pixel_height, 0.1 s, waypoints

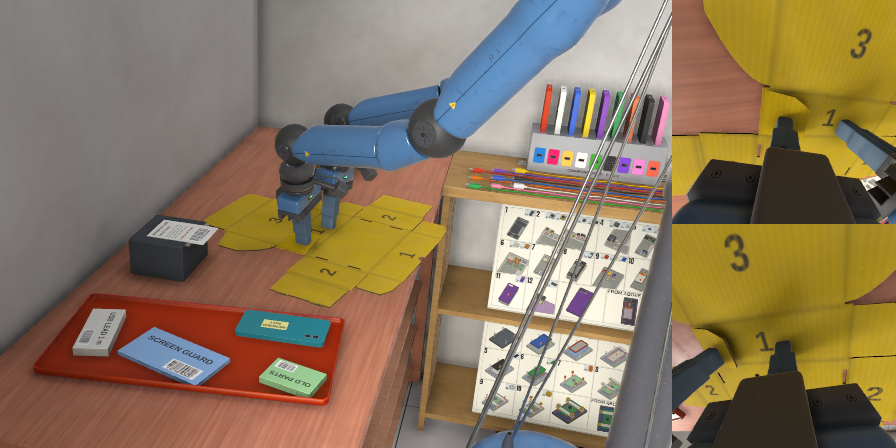R 14 709 1513, -8 99 -15, 45 17 88, 0. L -37 701 1418, 9 98 19, 45 -21 87, 0. Base. Camera 725, 2 43 90, 100 -4 0

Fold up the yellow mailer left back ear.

R335207036501501500501 L302240015498500501501 B500500500
